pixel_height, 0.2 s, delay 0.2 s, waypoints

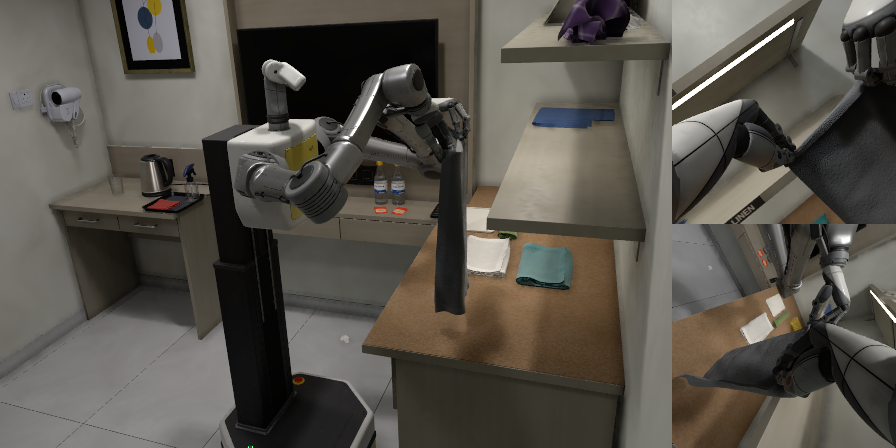R 241 398 1445, 43 88 -18, 23 8 97, 0, tips 19 51 131, 26 58 135, 5 59 135, -11 55 132. L 321 397 1637, 47 82 -32, -68 57 47, 0, tips 18 -45 135, 26 -57 136, 6 -59 135, -11 -51 131. Base. Camera 887, -2 36 93, 100 7 0

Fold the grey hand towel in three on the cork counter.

R442158481500500500501t502522488i495484493m500490495r500495498 L459138482t504466483i494523490m500510495r500499499 B500500500
